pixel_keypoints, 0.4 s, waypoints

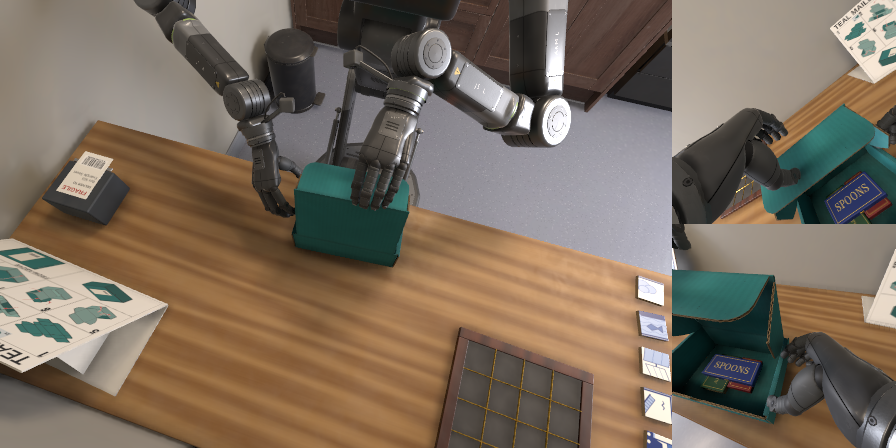R -83 -63 772, 57 46 68, -29 89 -35, 63, tips 14 8 124, 21 86 126, 4 86 125, -12 87 122, -27 89 109. L 53 -65 609, -14 67 73, 35 -65 67, 55, tips 15 -12 124, 21 -82 126, 4 -83 125, -13 -83 122, -28 -85 109. Base. Camera 1590, 1 -41 -91

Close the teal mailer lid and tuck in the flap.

R425412513468440508458479514t494505500i500500500m500500500r500500500l500500500 L548349610535425577526450584t500493500i500503500m500502500r500505500l500505500
